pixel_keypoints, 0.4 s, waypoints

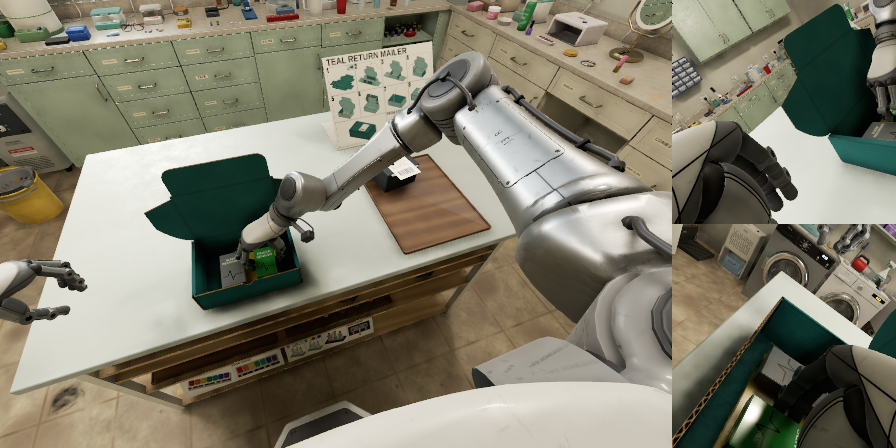R -181 94 727, -4 64 77, -97 17 -19, 47, tips 13 18 134, 26 81 136, 7 81 135, -11 47 60. L -487 134 522, 13 42 90, -18 90 -40, 26, tips 15 -29 135, 25 -72 135, 6 -71 135, -12 -72 131. Base. Head -19 51. Camera 1454, 0 -63 -78

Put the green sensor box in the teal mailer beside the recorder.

R420511504443550505414559503t500498499i500502500m500502500r500500500 L154584502226627501240590502t500500500i500500500m500500500 B500500500
